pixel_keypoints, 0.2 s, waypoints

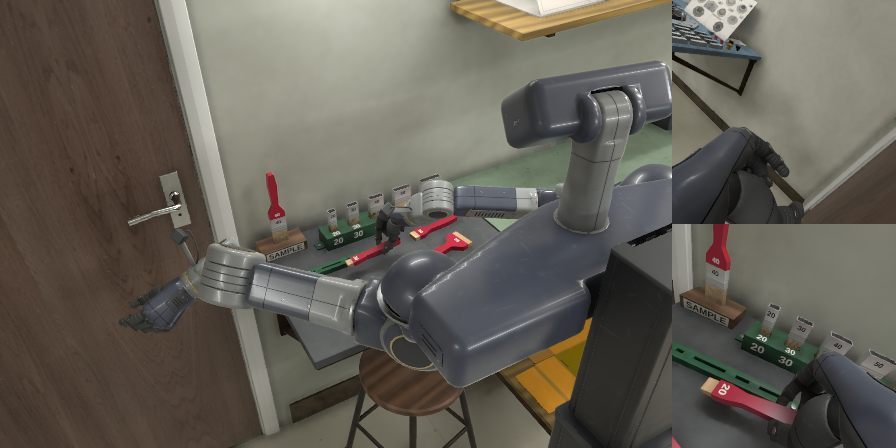R 113 52 1418, -21 81 55, -41 -58 71, 6, tips 15 31 124, 16 60 126, 7 44 67, -10 41 59, -22 40 54. L -427 184 1205, -83 26 49, 24 -63 74, 18, tips 15 -24 125, 16 -70 126, 6 -44 74, -10 -40 66, -21 -39 59. Base. Camera 959, -7 -80 -60

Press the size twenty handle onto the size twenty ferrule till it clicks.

R550455469542515486538507480t500505499i500495499m500500500r500500500l500500500 L335614499298623498291639502t500500500i500500500m500500500r500500500l500500500 B500500500
